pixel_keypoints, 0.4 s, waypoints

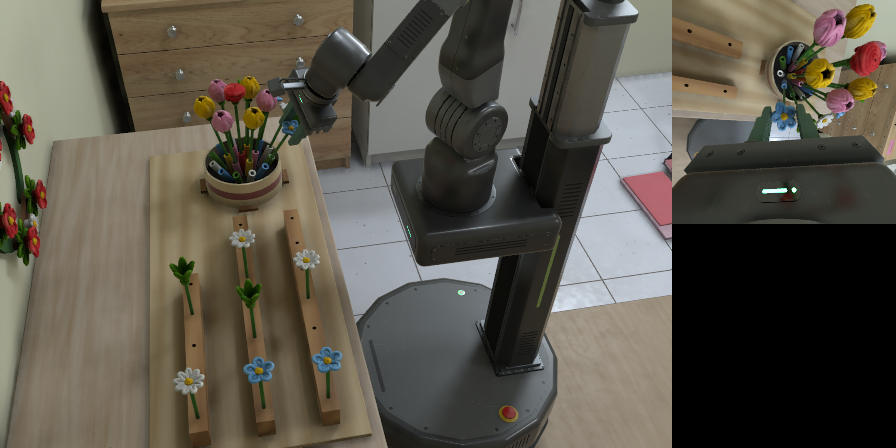R -85 -176 1374, -41 43 80, -40 -88 26, 34. Base. Camera 1030, 0 -72 -69

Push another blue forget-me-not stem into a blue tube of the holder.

R476311509456380509446348508 B500500500
